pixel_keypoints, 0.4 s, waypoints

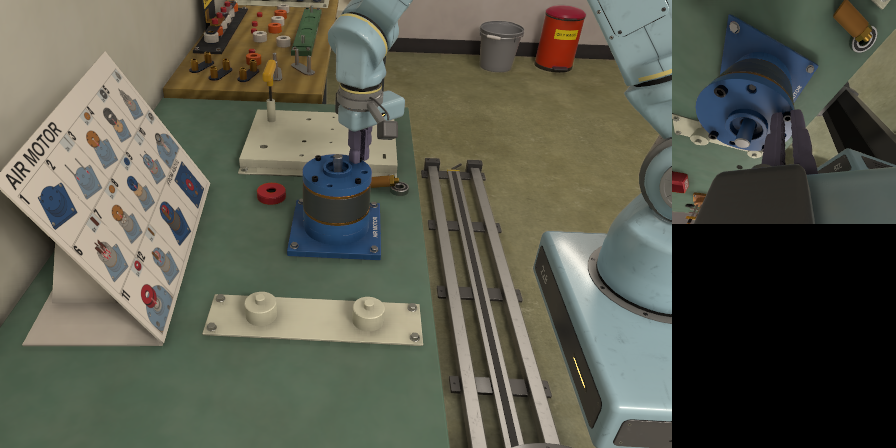R 35 -113 957, -2 81 58, 80 -33 49, 7. Base. Camera 574, 2 -81 -58

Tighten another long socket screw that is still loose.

R523289503514393512525396493 B500500500
